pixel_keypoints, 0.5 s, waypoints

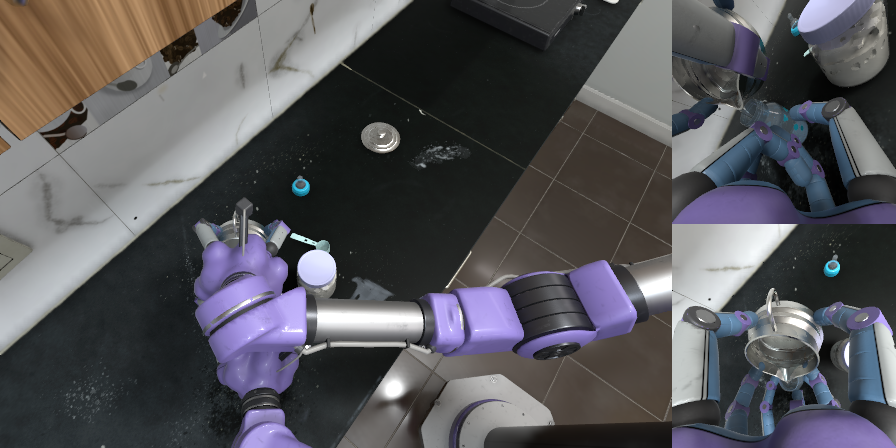R -168 58 704, -23 -18 96, 64 71 29, 97, tips 0 -61 178, 66 1 179, 1 56 179, -58 0 179. L -157 166 769, -20 -62 76, 98 -16 13, 48, tips 0 25 176, -27 0 110, 3 -43 186, 15 0 140. Camera 1671, 4 -47 -88

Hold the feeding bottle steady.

R406575501386518508425578497t500521495i467499492m499468490r534500490 L422707500432622499405629502t500495498i501500504m497508498r506500491
